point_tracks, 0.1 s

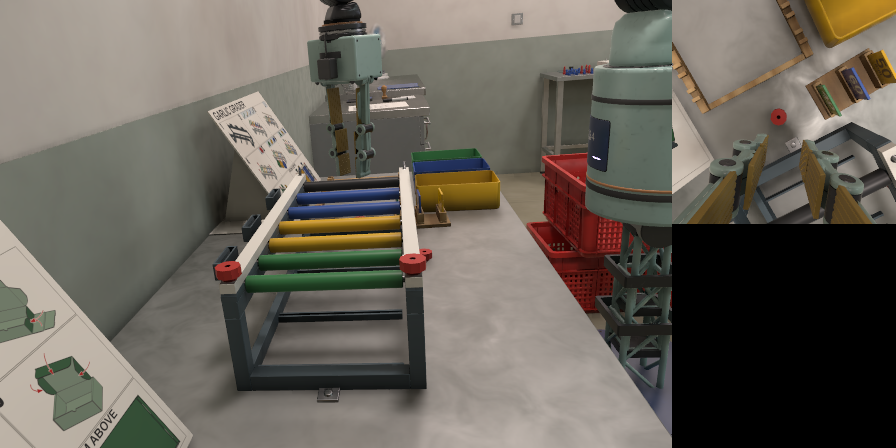R 33 -122 1058, 8 95 31, 74 15 -65, 39. Base. Camera 372, -9 -94 -32
0: (347.0, 101.7, 1.020)
1: (340.6, 161.4, 1.077)
2: (363.0, 163.6, 1.038)
base: (0.000, 0.000, 0.000)

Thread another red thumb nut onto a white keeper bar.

0: (351.0, 121.8, 1.052)
1: (344.2, 178.9, 1.108)
2: (367.4, 181.1, 1.073)
